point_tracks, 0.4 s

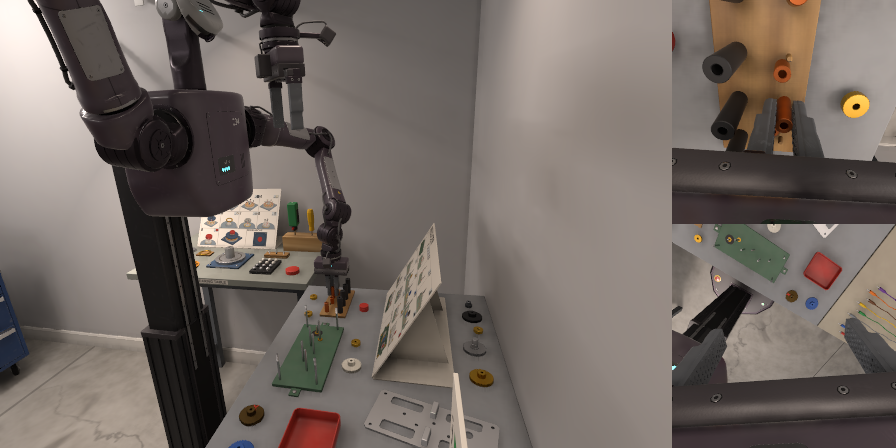R -90 -188 671, 5 95 30, 40 26 -88, 110. L -10 230 1240, 5 95 30, -97 -2 23, 14. Base. Camera 622, -5 -95 -30
0: (279.9, 49.7, 0.635)
1: (277.1, 120.6, 0.728)
2: (296.8, 121.5, 0.614)
10: (330.3, 258.1, 1.204)
11: (327.4, 290.2, 1.244)
12: (337.0, 290.9, 1.236)
base: (0.000, 0.000, 0.000)

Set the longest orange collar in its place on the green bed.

0: (279.6, 49.7, 0.635)
1: (276.9, 120.5, 0.729)
2: (296.6, 121.4, 0.614)
10: (330.0, 255.8, 1.201)
11: (329.0, 288.2, 1.240)
12: (334.7, 288.5, 1.236)
